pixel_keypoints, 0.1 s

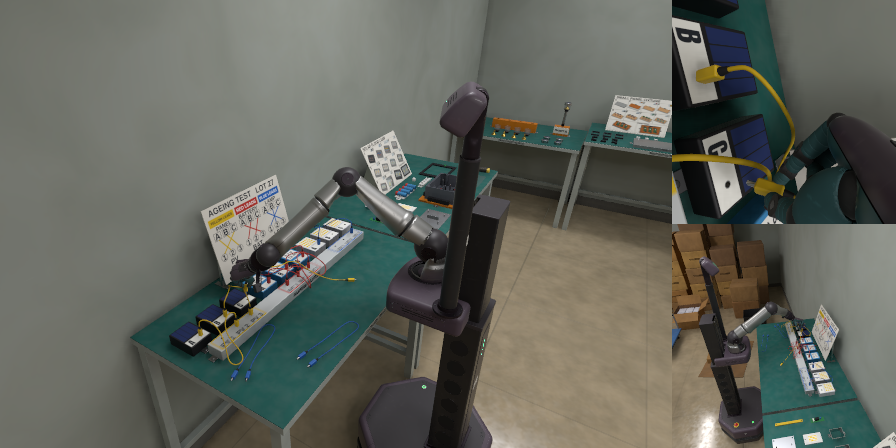R -327 220 1577, 2 54 84, -100 -2 4, 0, tips 16 36 124, 16 57 126, 6 45 63, -10 43 56, -22 42 51. Base. Camera 1040, 0 -88 -47

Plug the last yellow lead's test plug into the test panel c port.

R402570503411592503408592502t499507498i502490497m500500500r500500500l500500500
